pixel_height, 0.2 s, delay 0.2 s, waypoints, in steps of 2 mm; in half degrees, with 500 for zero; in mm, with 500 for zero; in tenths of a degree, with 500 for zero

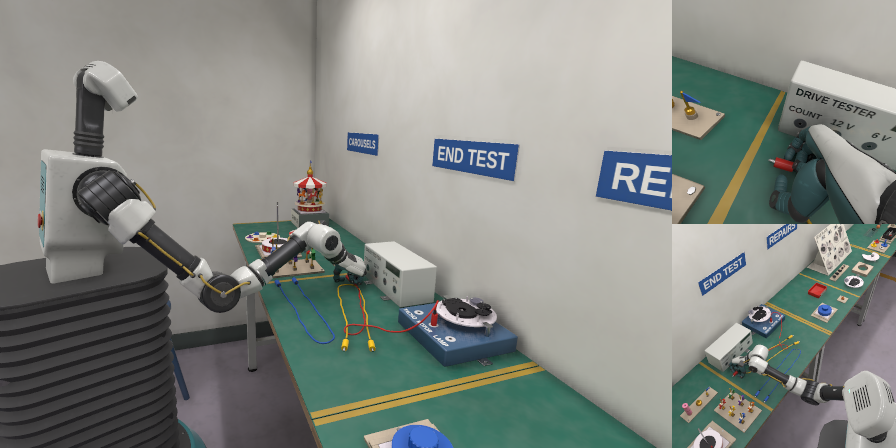R 51 484 1164, -11 92 38, 96 0 28, 11, tips 18 28 106, 17 65 107, 6 43 75, -10 40 67, -21 39 60. Base. Camera 1281, 1 25 97, 100 -3 0

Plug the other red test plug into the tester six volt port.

R347282397500491500501t500499500i500501500m500500501r500500499l500500498 B500500500
